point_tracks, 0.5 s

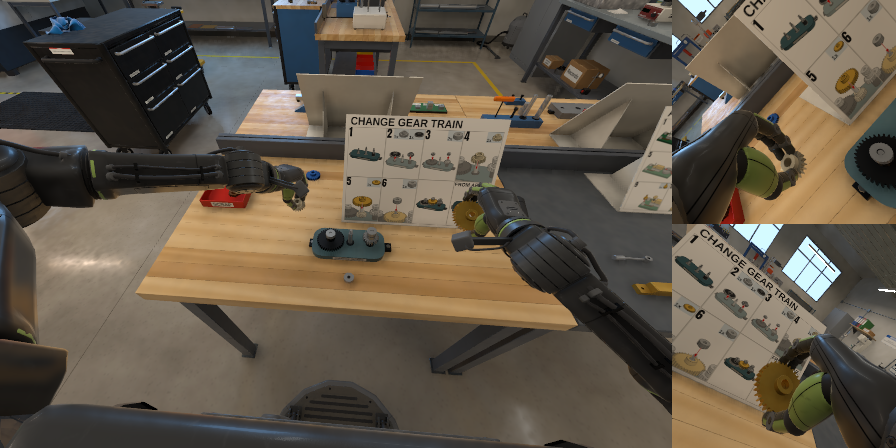R 295 -19 542, 6 17 98, 13 -98 16, 64, tips 15 6 124, 23 86 126, 7 85 125, -10 43 56, -22 42 51. L -103 -63 652, 4 55 83, -37 78 -50, 16, tips 15 -30 124, 24 -61 126, 6 -62 126, -10 -43 56, -22 -42 51. Base. Head 4 50. Camera 578, 0 -64 -77
0: (502.5, 199.9, 0.424)
1: (468.8, 233.1, 0.535)
2: (470.3, 195.9, 0.549)
3: (0.015, 0.006, 0.124)
4: (0.023, 0.086, 0.126)
5: (0.007, 0.085, 0.125)
6: (-0.010, 0.043, 0.056)
7: (-0.022, 0.042, 0.051)
10: (286.4, 165.5, 0.552)
11: (292.7, 204.4, 0.643)
12: (298.9, 194.3, 0.661)
13: (0.015, -0.030, 0.124)
14: (0.024, -0.061, 0.126)
15: (0.006, -0.062, 0.126)
16: (-0.010, -0.043, 0.056)
17: (-0.022, -0.042, 0.051)
base: (0.000, 0.000, 0.000)
head: (0.071, 0.873)

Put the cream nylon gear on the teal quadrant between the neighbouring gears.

0: (503.0, 199.7, 0.423)
1: (469.3, 229.6, 0.536)
2: (470.6, 198.9, 0.547)
3: (0.016, 0.032, 0.121)
4: (0.023, 0.074, 0.124)
5: (0.006, 0.074, 0.123)
10: (331.7, 181.5, 0.522)
11: (331.6, 220.1, 0.612)
12: (334.4, 213.8, 0.624)
13: (0.016, -0.047, 0.119)
14: (0.022, -0.053, 0.123)
15: (0.006, -0.054, 0.122)
17: (-0.022, -0.042, 0.050)
